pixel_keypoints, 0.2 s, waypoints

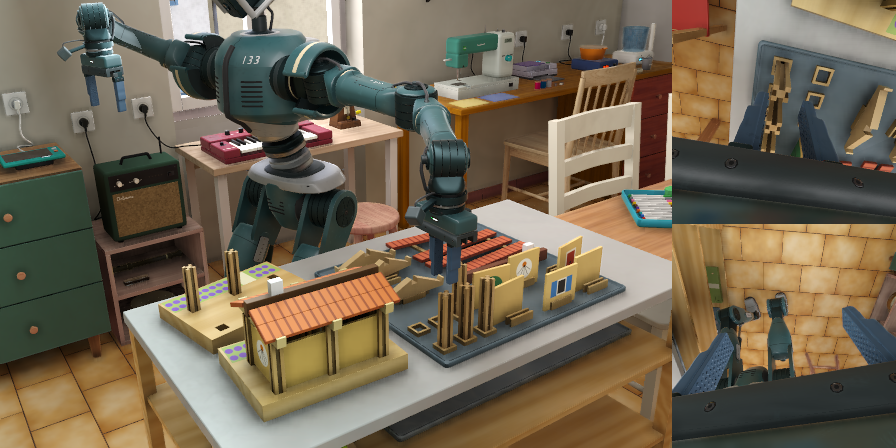R -566 -298 1743, 4 93 38, -76 -22 62, 110. L 191 85 1236, 3 92 38, -52 -31 79, 31. Base. Camera 718, -4 -92 -38

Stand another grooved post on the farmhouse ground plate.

R265246500 L610489504599575503618591503 B500500500
